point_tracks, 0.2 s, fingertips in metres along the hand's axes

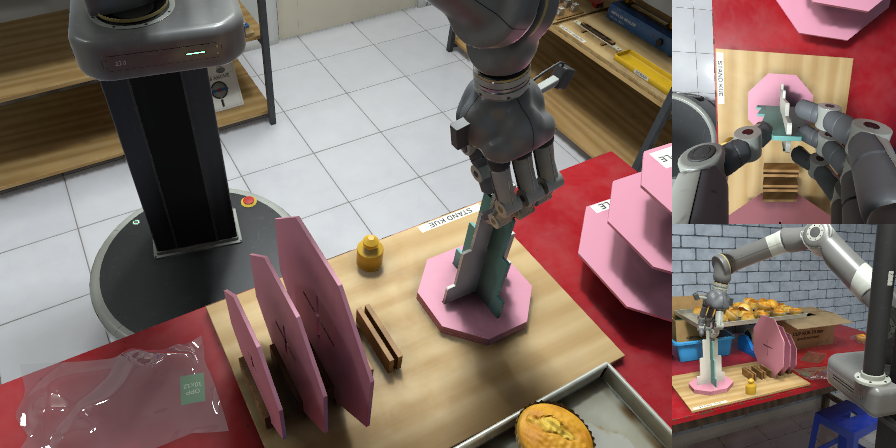R 217 -43 783, 20 62 75, 45 63 -64, 28, tips 0 -24 176, 30 21 177, 0 27 179, -30 21 177. Camera 789, 0 -68 -74
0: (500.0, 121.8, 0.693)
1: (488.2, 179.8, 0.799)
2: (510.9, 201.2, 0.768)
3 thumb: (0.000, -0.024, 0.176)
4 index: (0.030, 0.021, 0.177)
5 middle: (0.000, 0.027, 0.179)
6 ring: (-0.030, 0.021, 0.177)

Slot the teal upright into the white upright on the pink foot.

0: (499.9, 125.2, 0.697)
1: (488.3, 182.6, 0.803)
2: (511.1, 204.1, 0.772)
3 thumb: (0.000, -0.025, 0.176)
5 middle: (0.000, 0.028, 0.179)
